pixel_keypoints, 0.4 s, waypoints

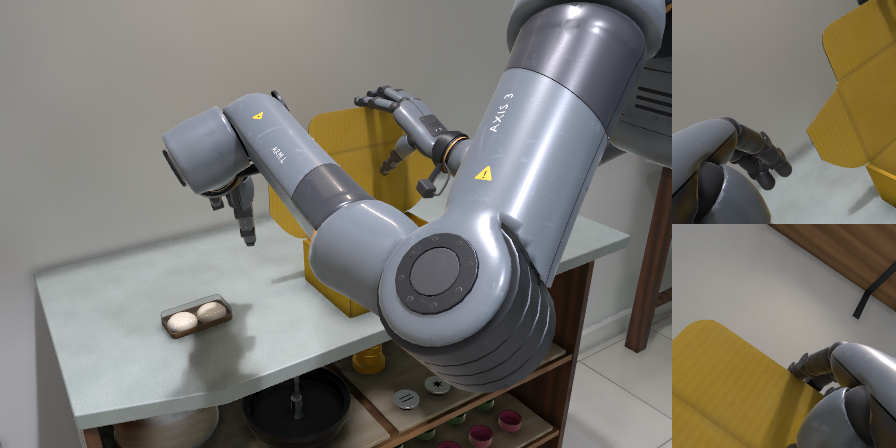R 67 -149 1003, -57 11 82, -29 -96 -7, 96, tips 17 -12 122, 29 109 122, 6 107 125, -18 107 121. L -128 -12 836, 11 70 70, 26 66 -70, 66, tips 17 -6 124, 27 -88 125, 6 -88 125, -13 -40 67. Base. Camera 522, -2 -91 -41

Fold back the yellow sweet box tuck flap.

R605364474562440477543339476t500500500i499496502m500499500r500500500 L387384500413519498403456502t500500500i500500499m500500500r500500500 B500500500
